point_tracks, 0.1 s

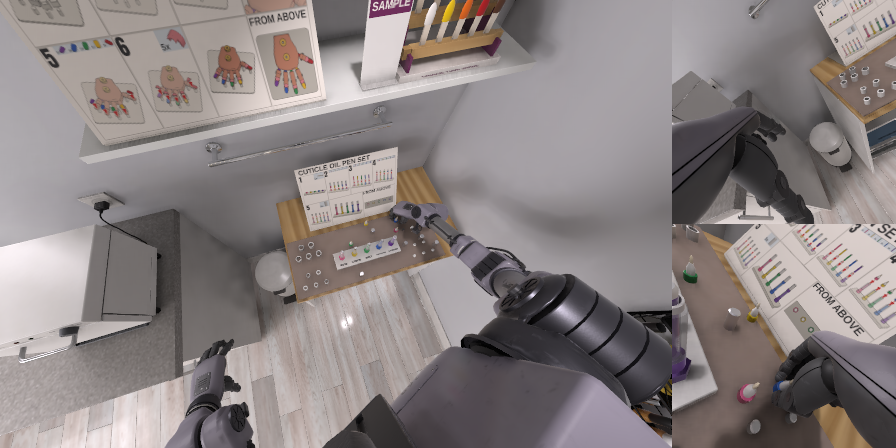R 277 -17 1028, 0 40 92, -74 -62 27, 12, tips 15 35 125, 22 61 125, 5 62 125, -11 40 66, -27 38 59. L -290 395 625, 0 40 92, 41 84 -36, 96, tips 15 12 123, 26 -105 124, 5 -106 125, -16 -106 122, -40 -102 103. Base. Camera 960, 0 -40 -92
0: (402.7, 207.1, 0.918)
1: (398.2, 221.4, 1.024)
2: (392.6, 217.1, 1.032)
3: (0.015, 0.035, 0.125)
4: (0.022, 0.061, 0.125)
5: (0.005, 0.062, 0.125)
6: (-0.011, 0.040, 0.066)
7: (-0.027, 0.038, 0.059)
10: (208.7, 373.8, 0.515)
11: (236.2, 387.3, 0.604)
12: (226.2, 342.9, 0.646)
13: (0.015, 0.012, 0.123)
14: (0.026, -0.105, 0.124)
15: (0.005, -0.106, 0.125)
16: (-0.016, -0.106, 0.122)
17: (-0.040, -0.102, 0.103)
base: (0.000, 0.000, 0.000)

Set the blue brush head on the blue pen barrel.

0: (402.6, 207.1, 0.918)
1: (397.1, 220.6, 1.025)
2: (393.6, 217.9, 1.031)
3: (0.016, 0.049, 0.120)
4: (0.021, 0.055, 0.124)
5: (0.005, 0.057, 0.123)
6: (-0.011, 0.040, 0.063)
7: (-0.027, 0.038, 0.057)
10: (208.7, 373.8, 0.515)
11: (236.1, 387.4, 0.604)
12: (226.2, 342.9, 0.646)
